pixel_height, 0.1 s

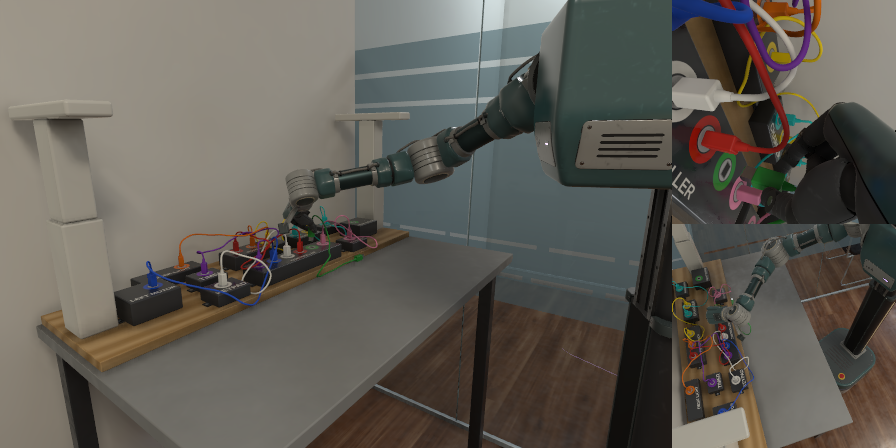R -78 283 1134, 47 67 58, -78 1 63, 5, tips 17 33 124, 16 60 125, 7 45 63, -10 43 57, -22 42 52. Base. Camera 402, 0 23 97, 100 1 0

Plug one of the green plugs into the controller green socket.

R309227119500500500495t500507498i501493498m500500500r500500500l501500500 B500500500
